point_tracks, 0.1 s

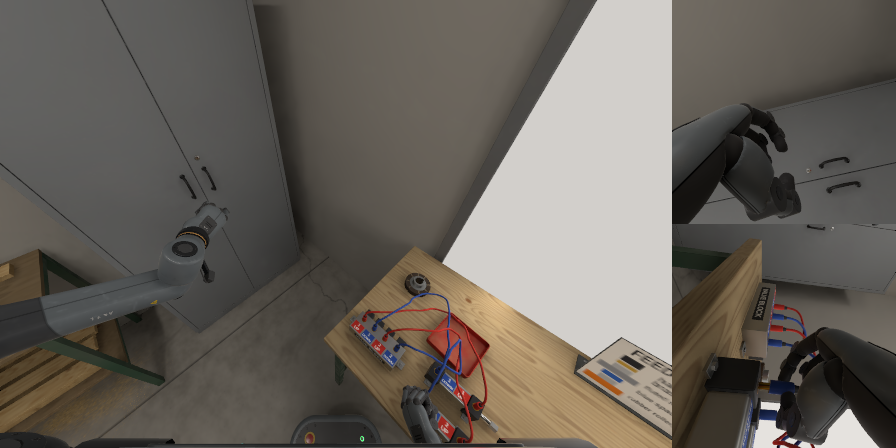R 245 474 623, 59 -14 79, -61 -72 33, 0, tips 13 34 106, 25 56 110, 6 45 64, -14 43 57. L -380 -17 649, -69 -17 71, -59 69 -41, 14, tips 18 -25 108, 26 -68 109, 6 -44 75, -13 -40 67. Base. Camera 852, 0 -70 -71
0: (408.6, 431.2, 0.528)
1: (425.7, 396.8, 0.620)
2: (420.4, 389.8, 0.626)
3: (0.013, 0.034, 0.106)
4: (0.025, 0.056, 0.110)
5: (0.006, 0.045, 0.064)
6: (-0.014, 0.043, 0.057)
10: (216.9, 224.3, 0.564)
11: (198.8, 221.2, 0.642)
12: (208.7, 213.2, 0.656)
13: (0.018, -0.025, 0.108)
14: (0.026, -0.068, 0.109)
15: (0.006, -0.044, 0.075)
16: (-0.013, -0.040, 0.067)
base: (0.000, 0.000, 0.000)

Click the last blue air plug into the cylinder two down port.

0: (408.3, 432.9, 0.527)
1: (425.5, 398.2, 0.618)
2: (420.2, 391.2, 0.625)
3: (0.020, 0.048, 0.100)
4: (0.024, 0.041, 0.100)
6: (-0.013, 0.043, 0.057)
10: (216.9, 224.3, 0.564)
11: (198.9, 221.2, 0.642)
12: (208.8, 213.2, 0.656)
16: (-0.013, -0.041, 0.066)
base: (0.000, 0.000, 0.001)
